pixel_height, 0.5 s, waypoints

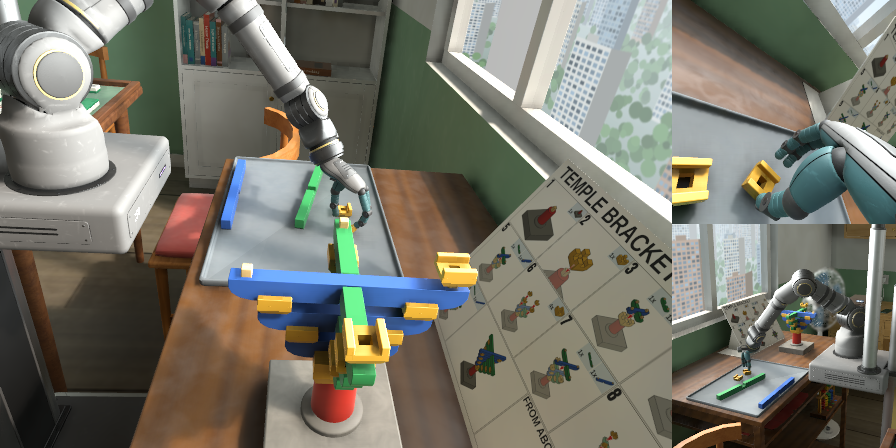R 67 449 791, 0 100 -1, 82 -1 -57, 40, tips 13 13 105, 20 66 106, 5 66 105. Base. Camera 493, 5 51 86, 100 -10 0

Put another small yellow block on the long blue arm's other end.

R346224026500500500474t500506500i500490500m500490500 B500500500
